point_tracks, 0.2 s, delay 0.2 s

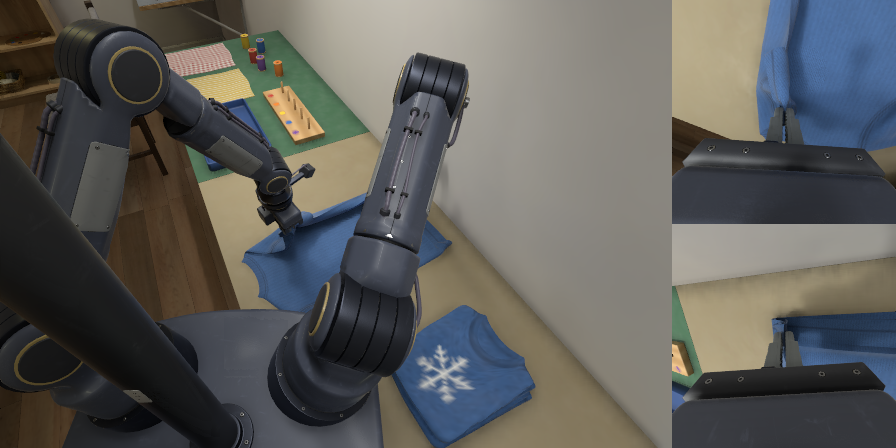R 163 -116 1068, 0 31 95, 45 85 -27, 4. L -122 8 899, 1 48 88, 62 68 -39, 4. Base. Camera 1559, -2 -66 -75
0: (399.4, 162.8, 0.954)
1: (390.3, 178.7, 1.071)
2: (394.6, 185.7, 1.065)
10: (276.5, 199.2, 0.794)
11: (286.8, 229.7, 0.894)
12: (281.2, 222.9, 0.903)
base: (0.000, 0.000, 0.000)

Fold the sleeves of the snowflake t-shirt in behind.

0: (403.2, 169.7, 0.950)
1: (392.5, 182.6, 1.069)
2: (396.9, 190.4, 1.063)
10: (284.3, 215.8, 0.786)
11: (293.0, 242.5, 0.890)
12: (287.4, 237.1, 0.896)
